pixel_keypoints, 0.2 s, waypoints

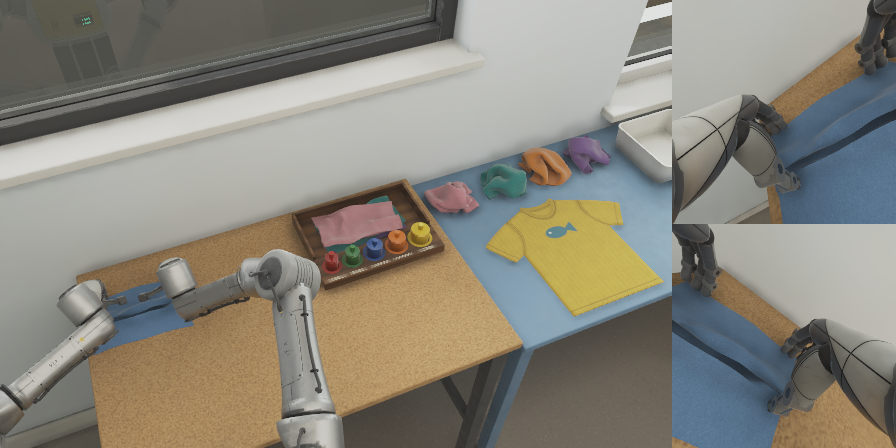R -429 180 1649, -2 63 77, -38 -72 58, 76, tips 11 5 134, 25 96 135, 7 96 135, -11 97 131. L -603 227 1610, -1 64 77, 38 71 -59, 77, tips 11 -3 134, 25 -96 135, 6 -97 135, -12 -97 132. Base. Camera 1338, -2 -68 -73

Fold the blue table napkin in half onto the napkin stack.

R331559502343616504336578501t501505500i500499500m500500500r500500500 L256589503272645506267609500t501492500i500501500m500500500r500500500 B500500500
